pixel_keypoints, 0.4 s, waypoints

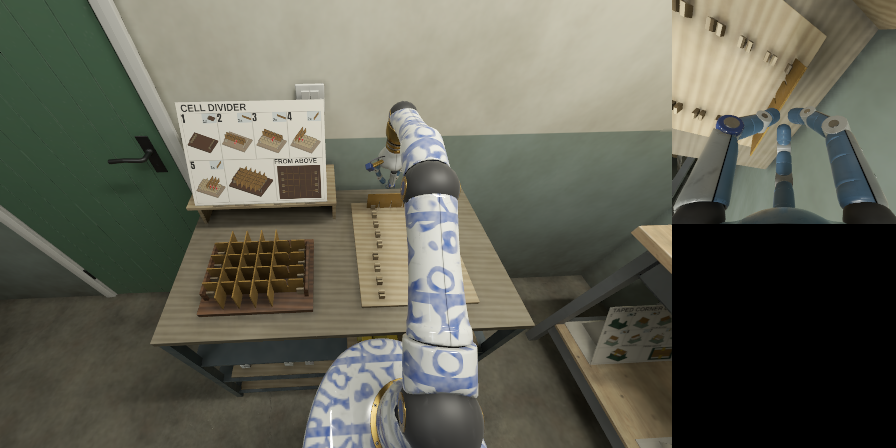R 175 -143 912, 0 55 84, -3 -84 55, 12, tips 0 -14 146, 12 7 146, -12 7 147. Base. Head -3 49. Camera 740, 0 -66 -75

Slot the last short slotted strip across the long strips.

R558398524553443520551430525t500500500i499500500m501501500
